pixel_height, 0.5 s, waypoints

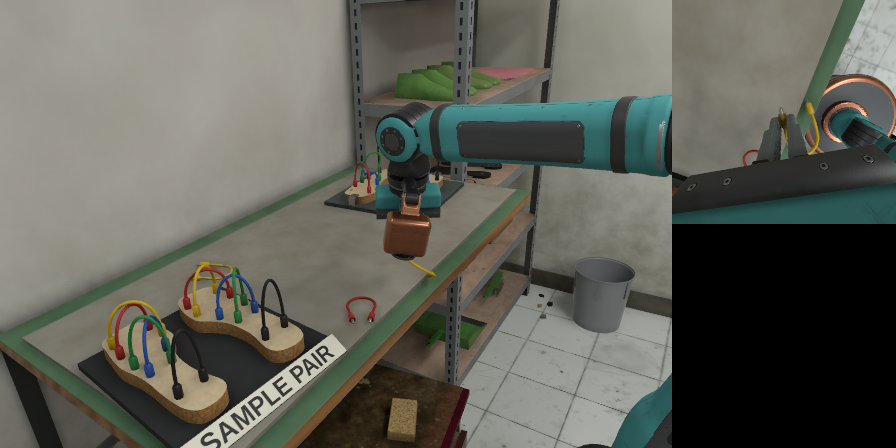R 107 412 833, 1 99 14, 100 0 -7, 10. Camera 490, -2 39 92, 100 6 0

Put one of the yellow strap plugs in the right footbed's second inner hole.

R396212109471575511490
